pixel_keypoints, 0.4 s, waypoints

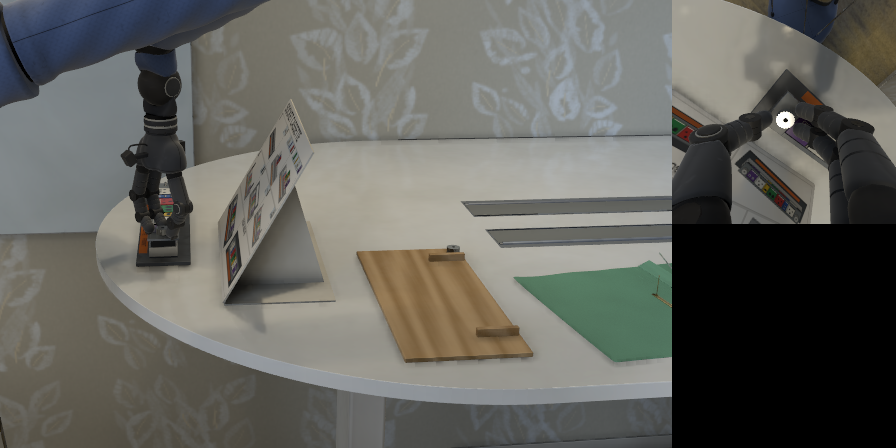R -321 1 1847, -3 94 33, -72 -25 65, 28, tips 0 -27 176, 15 24 178, -15 24 178. Base. Camera 1728, 2 -95 -32

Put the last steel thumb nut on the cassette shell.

R326405499336504498319493500t500500500i500501500m500502500 B500500500
